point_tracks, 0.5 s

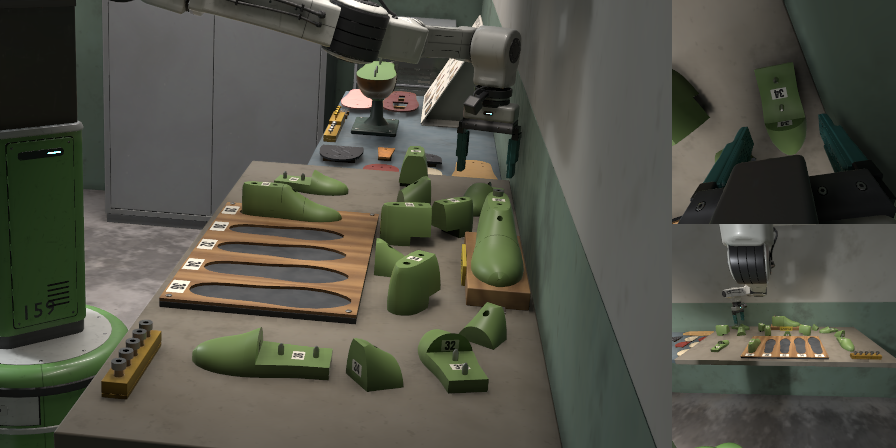R 281 -106 1989, -5 95 30, 93 16 -33, 84. Base. Camera 566, 5 -95 -31
0: (491.1, 103.4, 1.953)
1: (458.1, 162.6, 2.006)
2: (512.1, 170.2, 1.972)
base: (0.000, 0.000, 0.000)

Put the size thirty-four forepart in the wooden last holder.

0: (488.7, 129.0, 1.969)
1: (463.6, 188.3, 2.018)
2: (502.8, 193.8, 1.993)
